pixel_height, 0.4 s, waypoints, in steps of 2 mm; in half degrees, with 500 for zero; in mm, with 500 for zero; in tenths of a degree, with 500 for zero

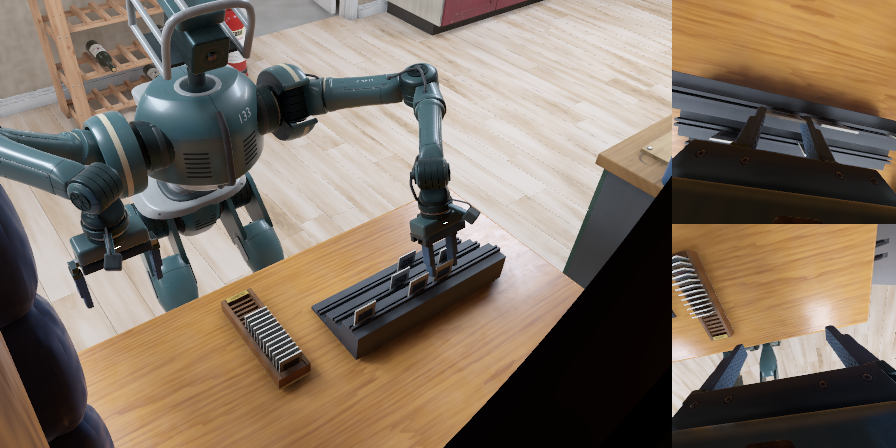R -336 767 703, 0 100 0, -82 0 -58, 110. L 256 899 902, 20 94 -28, -82 0 -58, 49. Base. Camera 1772, 2 66 75, 100 -3 0

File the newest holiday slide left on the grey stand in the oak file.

R123284503 L437245470500500500495 B500500500
